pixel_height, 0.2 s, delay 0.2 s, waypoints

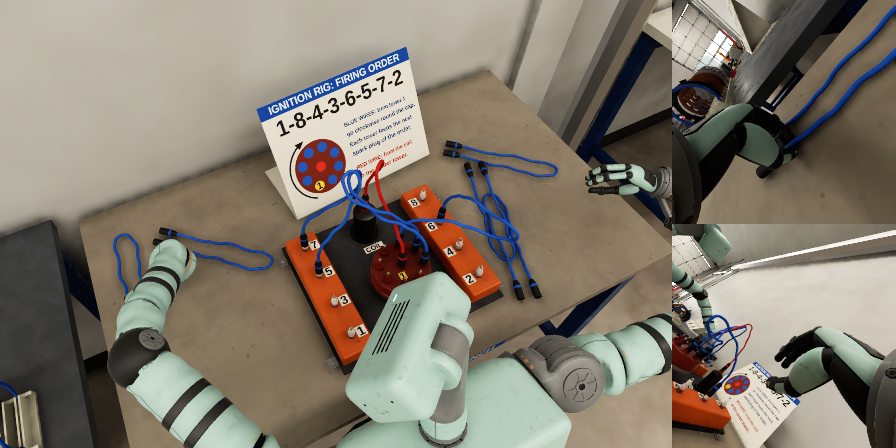R 507 817 644, -86 48 14, -48 -87 3, 22, tips 12 22 104, 20 57 105, 5 57 105. L -463 1041 476, -6 100 -4, 92 7 39, 6, tips 13 -31 103, 20 -50 105, 5 -50 104. Base. Camera 1052, -2 83 56, 100 3 0

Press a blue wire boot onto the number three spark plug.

R592184235499500501501t500500500i500500500m500501500 L146311011500500500494t500495499i499504499m500503499 B500500500
